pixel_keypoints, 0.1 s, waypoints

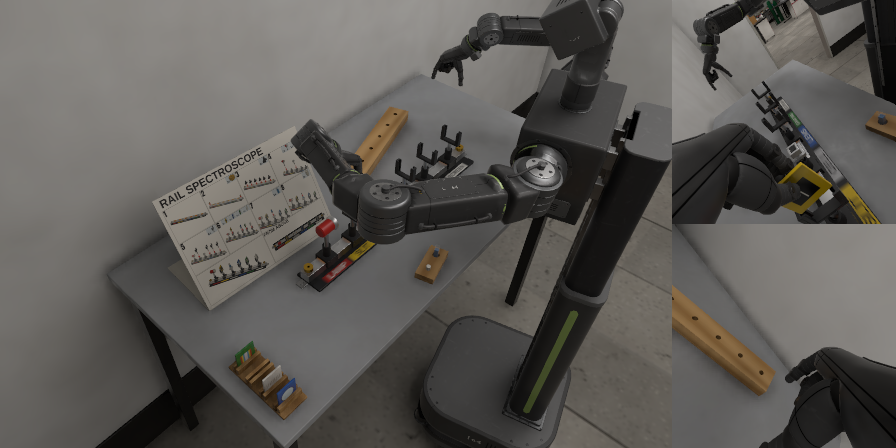R 341 -445 1718, 0 71 70, -88 -33 33, 52, tips 13 -4 105, 12 83 105, 6 36 62, -8 34 55, -18 33 50. L 39 -95 1375, 11 77 63, -67 52 -52, 0, tips 13 -33 104, 20 -45 105, 6 -45 105, -9 -35 47, -18 -35 43. Base. Camera 1113, -1 -71 -71

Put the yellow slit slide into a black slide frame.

R615229500621289499596279501t500500500i500500500m500500500r500500500l500500500 L510378500511445498518436501t502485494i499507497m499508496r501501501l501501501 B500500500
